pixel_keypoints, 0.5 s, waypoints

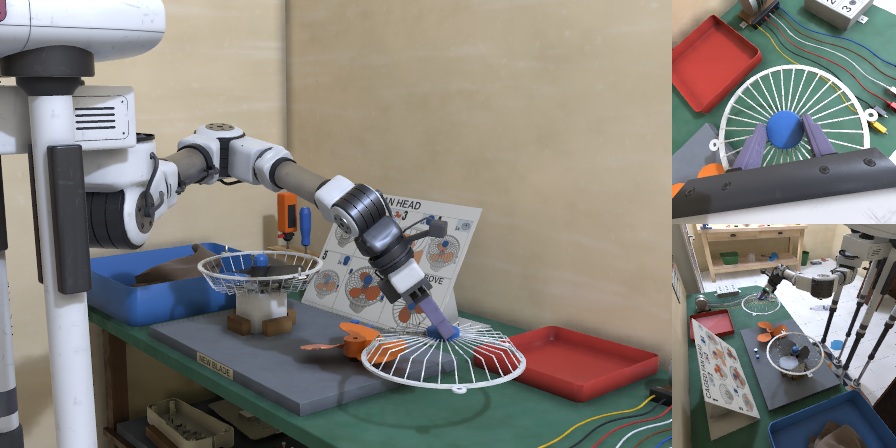R 166 156 1294, 59 79 16, 5 16 -99, 49. Base. Camera 530, 0 -99 -17

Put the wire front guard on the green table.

R566637506607716502613735509
